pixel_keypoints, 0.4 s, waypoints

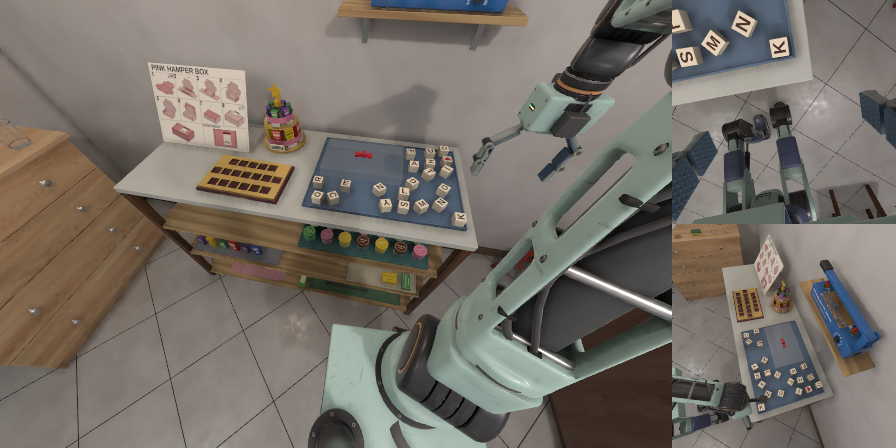R 391 -111 513, 0 59 81, 99 10 -7, 138. Base. Camera 1430, 0 -59 -81

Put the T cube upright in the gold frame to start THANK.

R708353500 B551565484
